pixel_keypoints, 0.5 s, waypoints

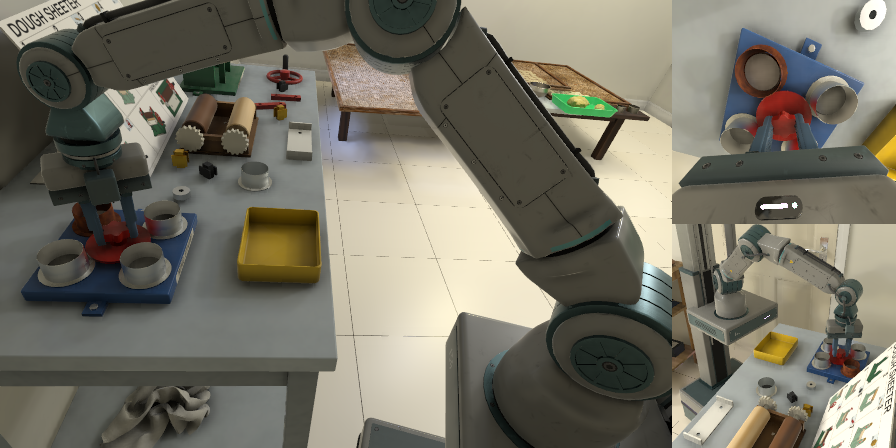R -310 10 566, -11 78 61, 86 -24 46, 30. Base. Camera 438, 11 -78 -61

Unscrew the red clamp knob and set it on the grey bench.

R260391497270517488291493503 B500500500
